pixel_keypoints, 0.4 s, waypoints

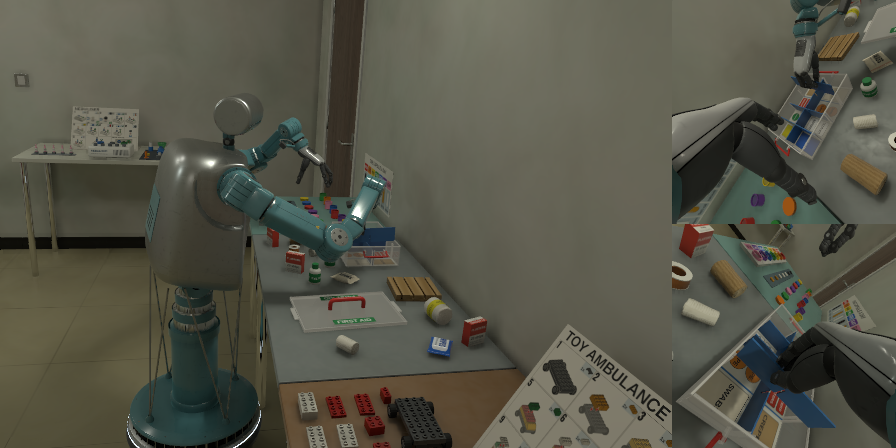R 92 23 1911, 4 93 38, -23 -36 91, 0, tips 16 39 124, 21 53 125, 4 52 126. L -86 -157 2029, -6 95 30, -98 -12 18, 96, tips 15 12 123, 21 -106 124, 4 -106 125. Base. Camera 1482, 7 -95 -30

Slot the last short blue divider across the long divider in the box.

R524466502t500509497i499495498m500495497 L478391500 B500500500
